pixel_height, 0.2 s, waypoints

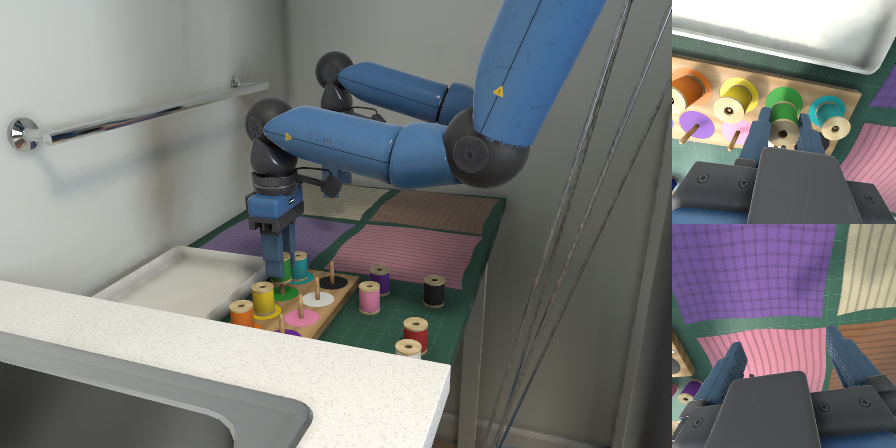R -5 324 1115, 0 100 0, 27 0 96, 94. L -98 368 821, 0 100 0, 35 0 93, 31. Base. Camera 437, -1 35 94, 100 3 0

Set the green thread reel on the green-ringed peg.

R337183113 L280269058500501500496 B500499500
